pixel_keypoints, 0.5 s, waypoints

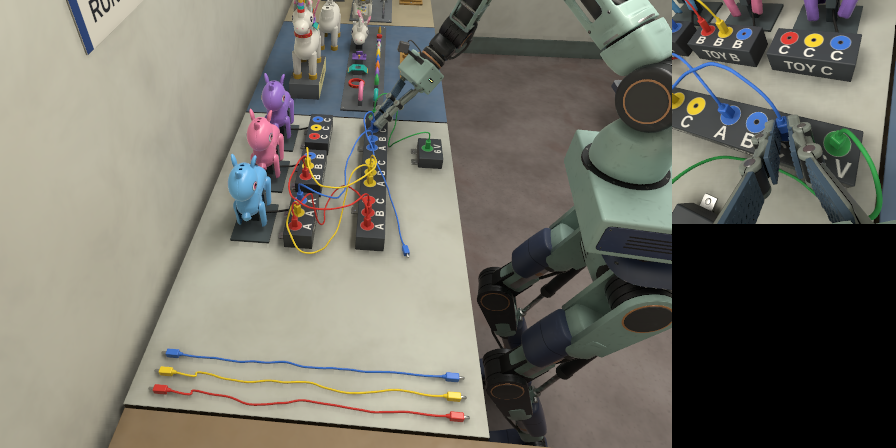R 113 -273 1254, -65 71 28, -42 -64 64, 11. Base. Camera 749, 1 -72 -70

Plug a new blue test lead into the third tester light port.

R573299511543355514540350509 B500500500
